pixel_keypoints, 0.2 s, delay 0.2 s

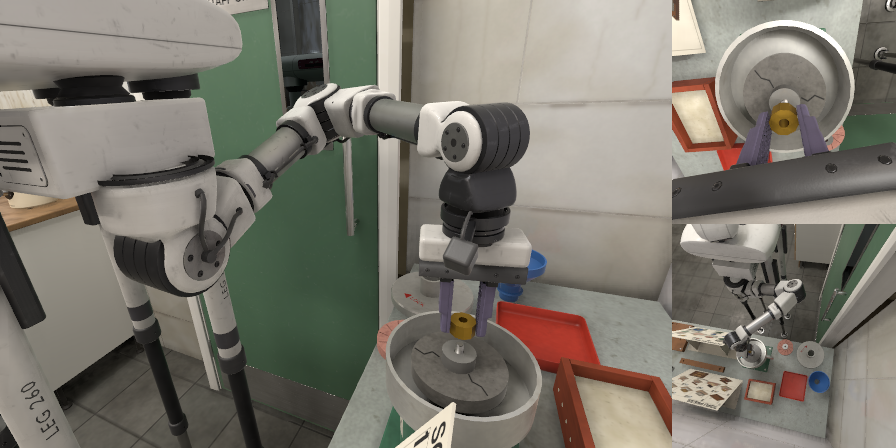R 158 122 421, 5 93 37, -97 -5 25, 30. Base. Camera 513, -5 -92 -38

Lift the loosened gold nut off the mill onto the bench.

R644436560640573549627564557 B500500500
